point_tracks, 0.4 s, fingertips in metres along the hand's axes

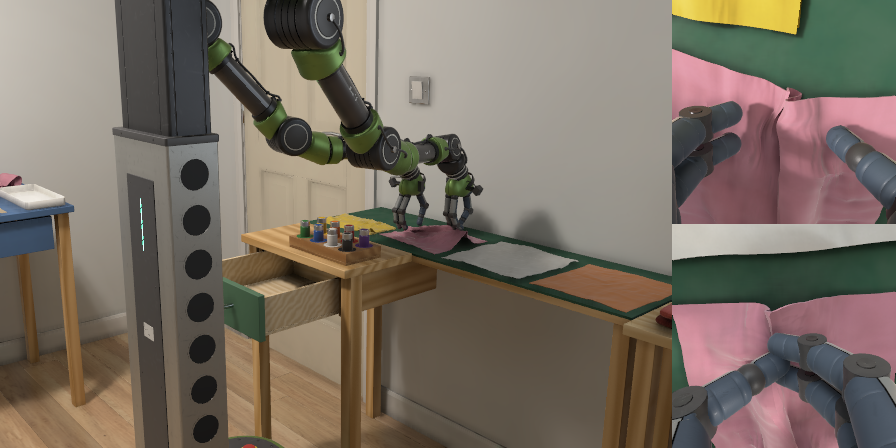R 342 5 2054, -1 97 23, -78 13 -61, 0, tips 0 -5 140, 12 -1 143, -12 -2 145. L 226 -4 2194, -1 97 24, 75 -15 64, 56, tips 0 38 145, 12 -36 147, -12 -36 146. Base. Camera 1337, 0 -97 -24
0: (458.7, 182.8, 2.026)
1: (458.9, 224.3, 2.060)
2: (454.0, 225.2, 2.048)
3 thumb: (0.000, -0.005, 0.140)
4 index: (0.012, -0.001, 0.143)
5 middle: (-0.012, -0.002, 0.145)
10: (411.3, 182.4, 2.165)
11: (418.7, 219.7, 2.219)
12: (401.3, 223.6, 2.169)
13 thumb: (0.000, 0.038, 0.145)
14 index: (0.012, -0.036, 0.147)
15 middle: (-0.012, -0.036, 0.146)
base: (0.000, 0.000, 0.000)

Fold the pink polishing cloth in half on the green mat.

0: (458.7, 182.8, 2.026)
1: (458.9, 224.3, 2.060)
2: (454.0, 225.3, 2.048)
3 thumb: (0.000, 0.012, 0.130)
4 index: (0.012, -0.014, 0.135)
5 middle: (-0.012, -0.023, 0.132)
10: (411.6, 186.9, 2.169)
11: (418.9, 224.2, 2.221)
12: (401.5, 228.1, 2.172)
14 index: (0.012, -0.036, 0.146)
